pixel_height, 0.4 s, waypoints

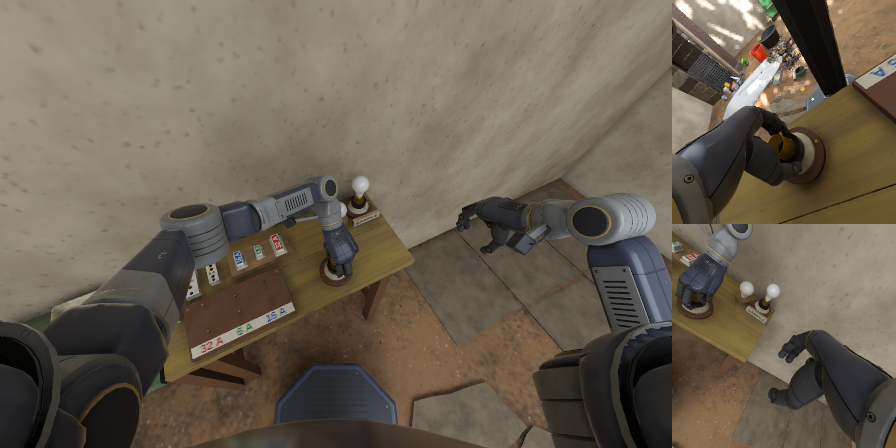R 308 495 303, 0 100 0, -42 0 91, 50, tips 15 14 124, 24 79 125, 6 79 126, -10 40 66, -21 39 60. L 1 689 328, 0 100 0, -47 0 88, 43, tips 20 -16 124, 23 -74 125, 5 -73 125, -10 -43 56, -22 -42 51. Base. Head 0 55. Camera 738, 0 83 56, 100 0 0

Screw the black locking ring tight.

R474236243500500500499t500500500i500500500m500500500r500501499l501500499 L335264049500500500507t500504500i500496500m500496500r500500500l500500500 B500500500 E501500
